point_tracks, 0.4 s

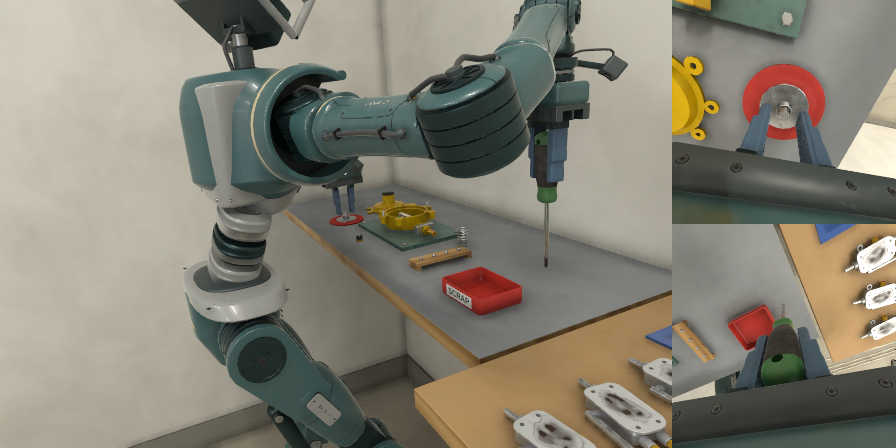R 302 -76 658, 10 96 26, 15 25 -96, 32. L 27 -43 1336, 12 95 28, -93 21 -31, 30. Base. Camera 380, -11 -95 -29
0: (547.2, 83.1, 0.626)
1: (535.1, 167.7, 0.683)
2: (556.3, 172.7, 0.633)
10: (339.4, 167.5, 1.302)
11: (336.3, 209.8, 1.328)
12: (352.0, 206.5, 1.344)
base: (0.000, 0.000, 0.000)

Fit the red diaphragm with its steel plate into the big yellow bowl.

0: (547.2, 82.9, 0.626)
1: (541.3, 169.0, 0.668)
2: (549.4, 170.9, 0.649)
10: (339.6, 169.2, 1.304)
11: (336.5, 211.5, 1.330)
12: (352.2, 208.1, 1.345)
